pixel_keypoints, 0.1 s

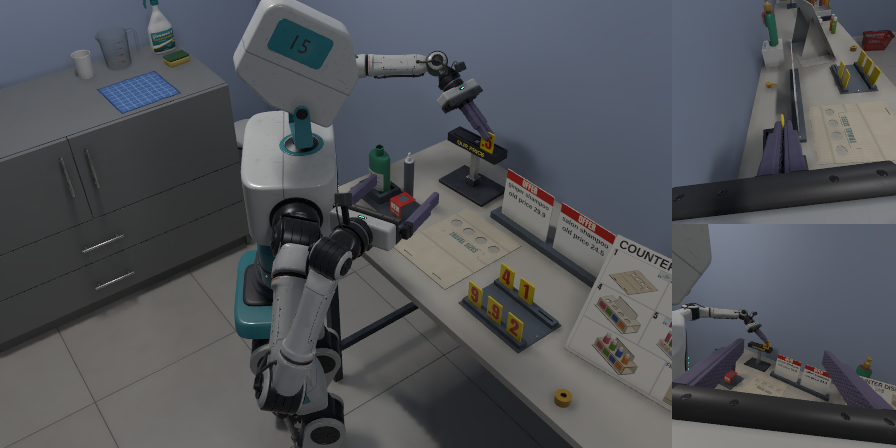R 132 -66 1414, 55 -49 68, 84 28 -47, 128. L 435 -254 2038, 55 83 -15, -77 43 -47, 3. Base. Camera 1323, -4 -78 -63

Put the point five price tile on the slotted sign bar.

L626317501648370502651366500 B500500500
